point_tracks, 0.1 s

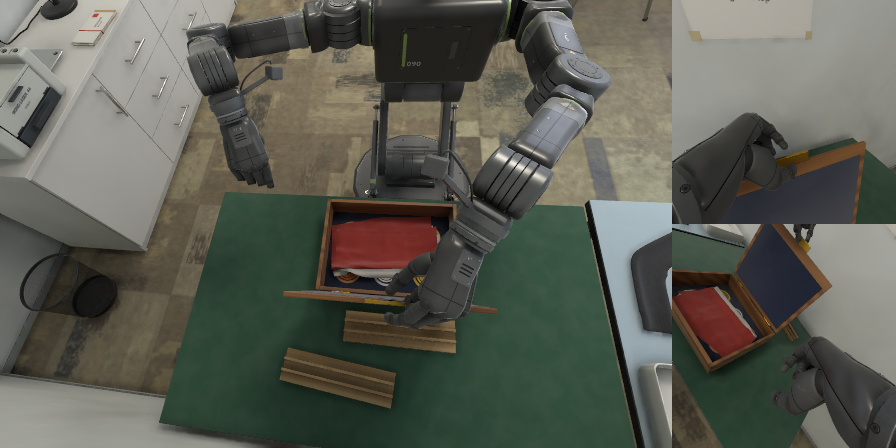R -147 -104 741, 12 43 90, 32 84 -44, 17, tips 15 24 124, 15 69 125, 6 43 74, -10 41 66, -21 39 60. L 81 112 495, -54 44 72, 14 -79 59, 14, tips 15 -26 124, 15 -68 125, 6 -44 74, -10 -40 66, -21 -39 60. Base. Camera 835, -11 -43 -89
0: (247.4, 138.2, 0.634)
1: (264.6, 167.9, 0.749)
2: (268.5, 181.2, 0.733)
3: (0.015, 0.024, 0.124)
4: (0.015, 0.069, 0.125)
5: (0.006, 0.043, 0.074)
6: (-0.010, 0.041, 0.066)
7: (-0.021, 0.039, 0.060)
10: (458.2, 273.2, 0.409)
11: (392.1, 290.6, 0.505)
12: (391.1, 312.9, 0.484)
13: (0.015, -0.026, 0.124)
14: (0.015, -0.068, 0.125)
15: (0.006, -0.044, 0.074)
16: (-0.010, -0.040, 0.066)
17: (-0.021, -0.039, 0.060)
base: (0.000, 0.000, 0.000)

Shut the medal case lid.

0: (247.3, 138.2, 0.634)
1: (264.5, 167.9, 0.749)
2: (268.4, 181.3, 0.733)
10: (453.6, 274.0, 0.417)
11: (389.3, 291.0, 0.513)
12: (388.2, 312.8, 0.493)
13: (0.014, -0.026, 0.125)
15: (0.006, -0.044, 0.075)
16: (-0.010, -0.040, 0.067)
